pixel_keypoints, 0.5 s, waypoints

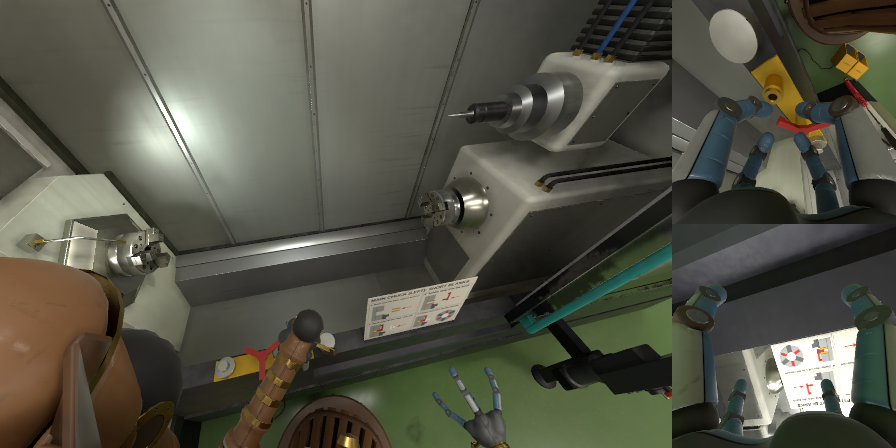R 484 618 860, -13 -43 89, -54 -73 -43, 195, tips 0 -110 179, 110 0 179, 0 109 179, -109 0 179. L -147 439 801, -26 61 75, 43 77 -47, 52, tips 0 36 179, 36 0 179, 0 -36 179, -36 0 179. Base. Head 14 46. Camera 1334, 0 -69 -72

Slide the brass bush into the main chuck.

R646796498632755498615721498t500500500i500500500m500500500r500500500 L463671498462700495454664502t500500500i500500500m500500500r500500500 B520498497
